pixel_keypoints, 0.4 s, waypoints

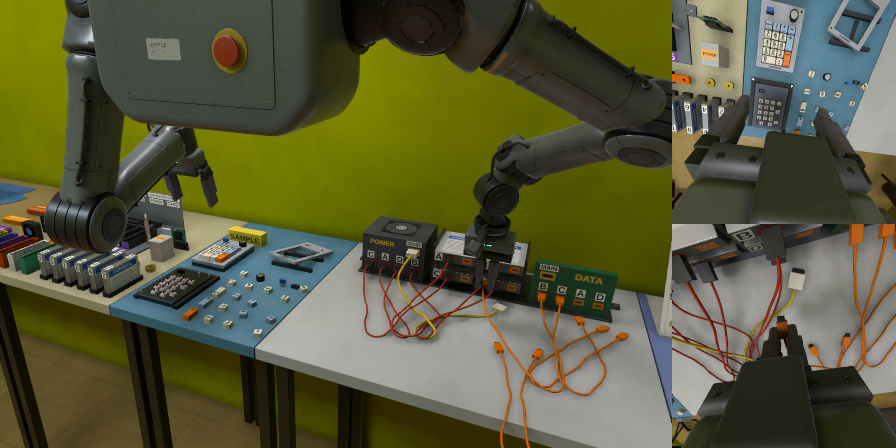R 319 125 1048, 5 87 48, 90 17 -39, 13. L -337 -64 1166, 10 81 57, 91 15 -37, 94. Base. Camera 593, 1 -93 -36

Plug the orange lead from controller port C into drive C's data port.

R637488550627557544636560550 L345391500 B500500500
